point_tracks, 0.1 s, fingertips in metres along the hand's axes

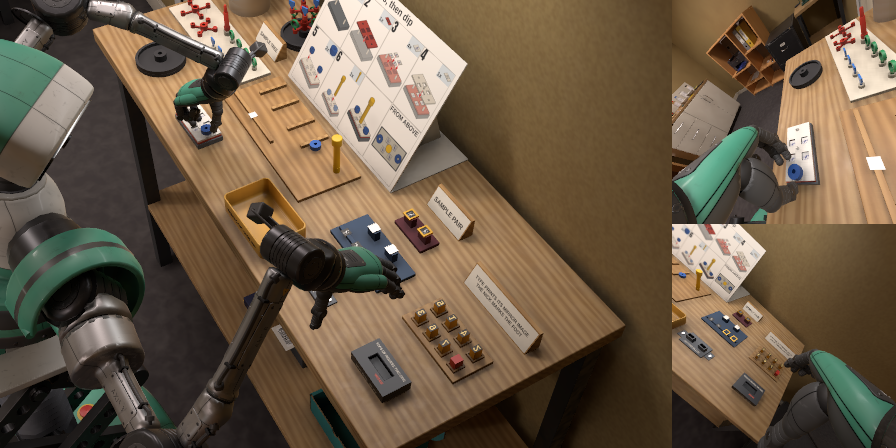R 19 110 1281, -1 67 75, 79 -45 41, 96, tips 15 -12 123, 21 106 124, 4 106 125, -13 107 122, -28 104 102. L -270 -208 1838, -1 67 74, 83 42 -36, 31, tips 15 -24 124, 23 -70 125, 6 -70 125, -10 -40 66, -21 -39 60. Base. Camera 1292, 1 -67 -75
0: (350.4, 246.0, 1.192)
1: (315.6, 320.3, 1.258)
2: (379.7, 281.1, 1.305)
3 thumb: (0.015, -0.012, 0.123)
4 index: (0.021, 0.106, 0.124)
5 middle: (0.004, 0.106, 0.125)
6 ring: (-0.013, 0.107, 0.122)
7 little: (-0.028, 0.104, 0.102)
10: (197.4, 75.2, 1.749)
11: (213.0, 126.3, 1.829)
12: (193.6, 116.7, 1.847)
13 thumb: (0.015, -0.024, 0.124)
14 index: (0.023, -0.070, 0.125)
15 middle: (0.006, -0.070, 0.125)
16 ring: (-0.010, -0.040, 0.066)
17 little: (-0.021, -0.039, 0.060)
base: (0.000, 0.000, 0.000)

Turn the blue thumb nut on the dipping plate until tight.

0: (350.6, 246.3, 1.192)
1: (315.8, 320.7, 1.258)
2: (379.9, 281.4, 1.305)
10: (197.8, 76.0, 1.750)
11: (210.2, 125.5, 1.833)
12: (196.3, 118.6, 1.846)
13 thumb: (0.015, -0.033, 0.124)
14 index: (0.023, -0.061, 0.125)
15 middle: (0.006, -0.064, 0.125)
